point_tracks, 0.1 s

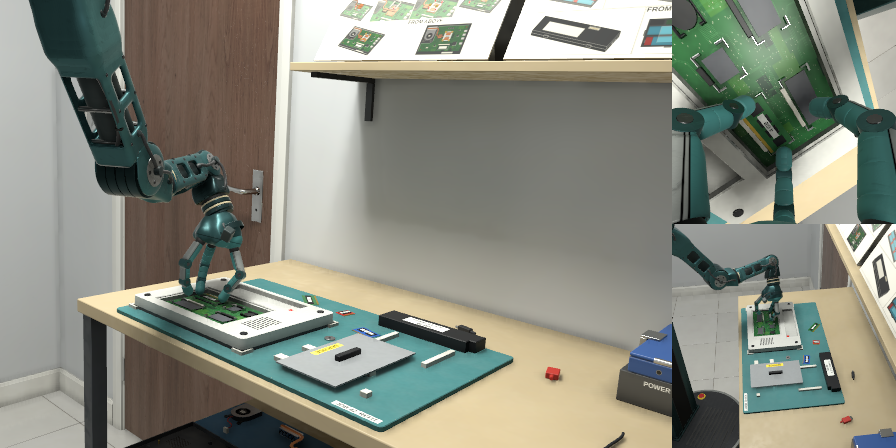R -261 131 1301, -24 97 -5, -96 -23 17, 63, tips 0 -40 152, 31 18 152, -37 21 152. Base. Camera 416, 5 -98 -17
0: (218.1, 230.5, 1.306)
1: (222.4, 294.5, 1.294)
2: (183.8, 284.2, 1.308)
3: (0.000, -0.040, 0.152)
4: (0.031, 0.018, 0.152)
5: (-0.037, 0.021, 0.152)
base: (0.000, 0.000, 0.000)

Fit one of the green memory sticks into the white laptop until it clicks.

0: (218.2, 230.7, 1.307)
1: (225.9, 295.5, 1.292)
2: (180.7, 283.5, 1.309)
3: (0.000, -0.048, 0.153)
4: (0.039, 0.023, 0.153)
5: (-0.041, 0.023, 0.153)
